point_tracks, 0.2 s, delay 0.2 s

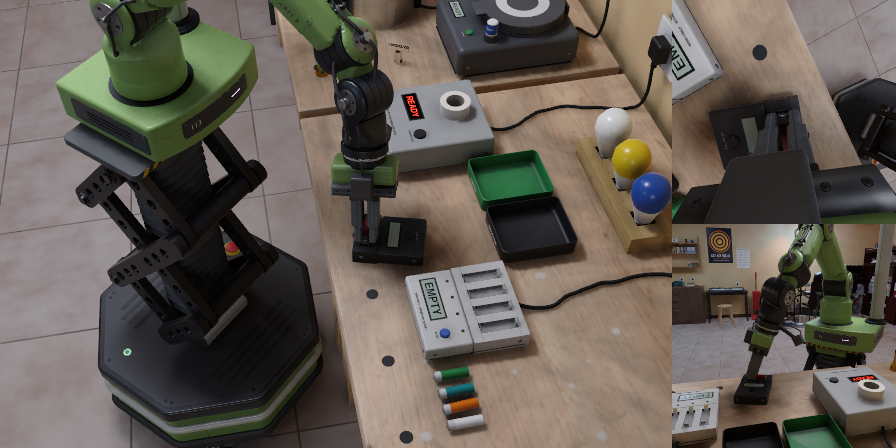R 46 12 1307, 3 87 50, -99 -5 15, 12. Camera 1029, -4 -66 -75
0: (364.0, 160.3, 1.247)
1: (375.5, 231.0, 1.305)
2: (354.7, 230.0, 1.309)

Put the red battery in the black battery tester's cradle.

0: (364.1, 159.9, 1.247)
1: (380.5, 231.0, 1.303)
2: (350.0, 229.4, 1.310)
